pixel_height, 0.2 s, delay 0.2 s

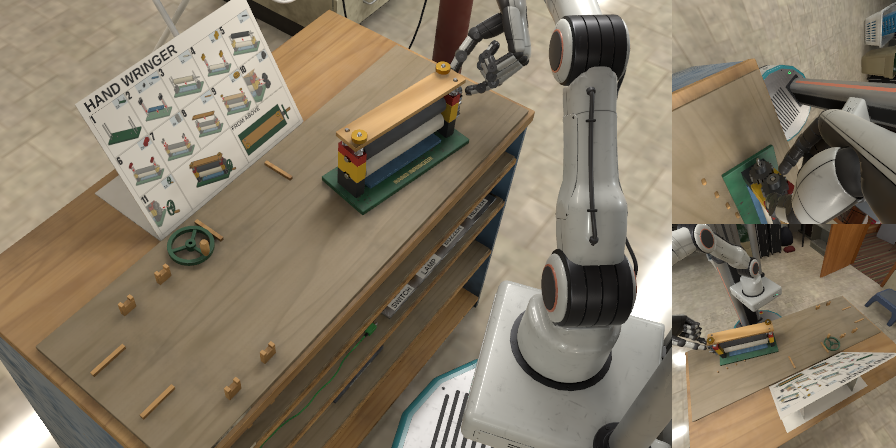R 271 1032 1213, -72 65 -23, 65 52 -55, 16, tips 21 40 177, 21 93 178, 9 61 103, -14 58 88, -30 56 80. Camera 1172, 1 78 63, 100 -1 0

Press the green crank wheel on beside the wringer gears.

R460064193512471492526t500480500i500519500m500501503r500500505l501500504
